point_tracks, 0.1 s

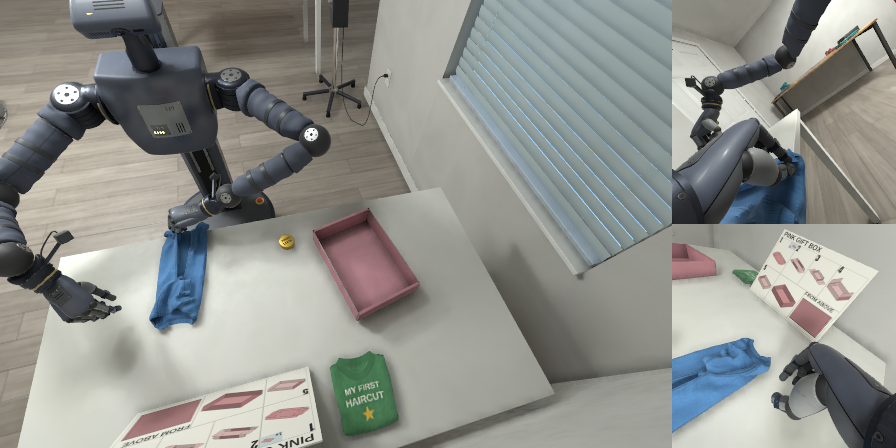R -570 202 782, 21 36 91, 66 64 -40, 9, tips 15 29 124, 15 64 125, 6 43 74, -10 40 66, -22 39 60. L -515 16 988, -53 60 60, 76 3 64, 0, tips 15 -37 126, 17 -50 125, 6 -45 63, -10 -43 56, -22 -41 51. Base. Camera 1677, 5 -53 -85
0: (65.1, 295.1, 0.673)
1: (110.4, 297.7, 0.788)
2: (114.6, 306.2, 0.776)
3: (0.015, 0.029, 0.124)
4: (0.015, 0.064, 0.125)
5: (0.006, 0.043, 0.074)
6: (-0.010, 0.040, 0.066)
7: (-0.022, 0.039, 0.060)
10: (184.5, 204.4, 0.917)
11: (179.2, 228.2, 0.995)
12: (172.4, 228.0, 0.982)
13: (0.015, -0.037, 0.126)
14: (0.017, -0.050, 0.125)
15: (0.006, -0.045, 0.063)
16: (-0.010, -0.043, 0.056)
17: (-0.022, -0.041, 0.051)
base: (0.000, 0.000, 0.000)

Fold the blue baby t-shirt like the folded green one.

0: (65.2, 295.0, 0.673)
1: (110.5, 297.6, 0.788)
2: (114.6, 306.1, 0.777)
3: (0.015, 0.029, 0.125)
5: (0.006, 0.043, 0.075)
7: (-0.021, 0.039, 0.060)
10: (184.6, 204.3, 0.918)
11: (179.3, 228.0, 0.996)
12: (172.4, 227.9, 0.983)
13: (0.017, -0.058, 0.118)
14: (0.020, -0.033, 0.117)
15: (0.006, -0.045, 0.064)
17: (-0.021, -0.041, 0.051)
